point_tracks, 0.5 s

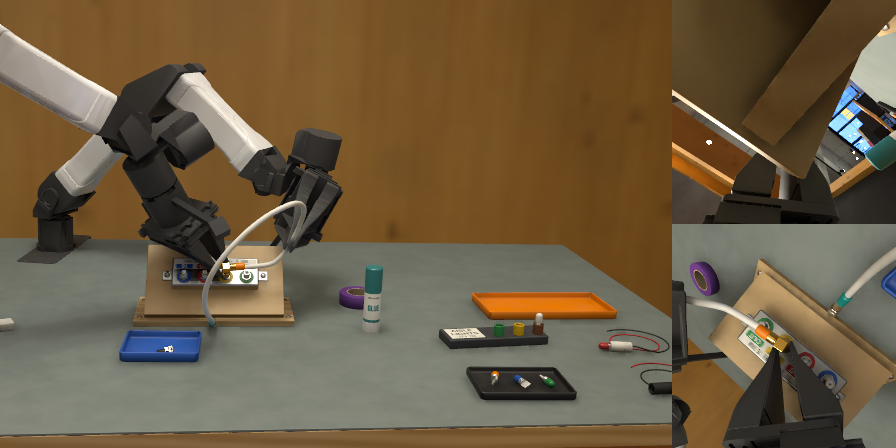R -166 62 1222, 33 74 59, -59 64 -48, 14. L -67 30 1215, -4 29 -96, 88 47 11, 6. Camera 1255, 5 -97 -23
0: (184.4, 203.6, 1.151)
1: (227.8, 258.6, 1.230)
2: (212.5, 274.2, 1.214)
10: (295.7, 220.0, 1.330)
11: (296.8, 248.5, 1.217)
12: (280.5, 239.9, 1.214)

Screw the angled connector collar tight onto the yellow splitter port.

0: (197.6, 194.7, 1.161)
1: (230.2, 260.6, 1.229)
2: (213.0, 270.0, 1.217)
10: (295.8, 220.0, 1.330)
11: (296.3, 248.3, 1.217)
12: (280.9, 240.1, 1.214)
